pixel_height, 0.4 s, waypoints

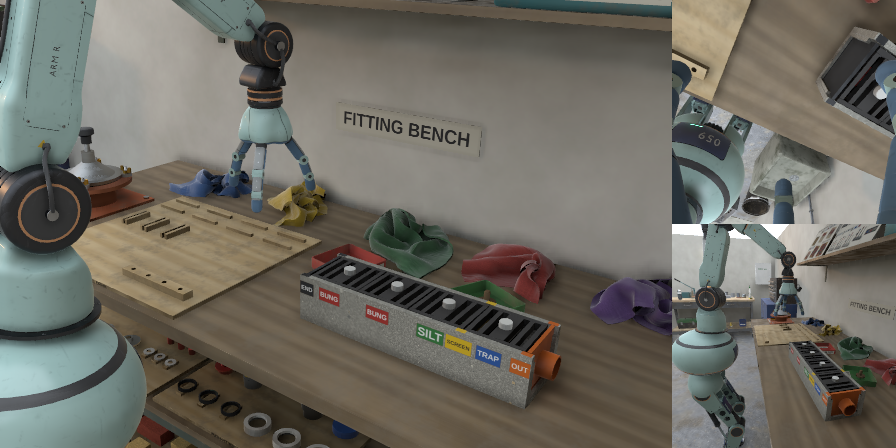R -113 389 1124, 1 100 0, 80 -1 -59, 142, tips 0 -82 146, 71 41 147, -71 40 147. Base. Camera 616, 1 37 93, 100 -2 0

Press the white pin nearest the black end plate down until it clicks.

R261187228500500501500t500501500i500500500m500500500 B500500500
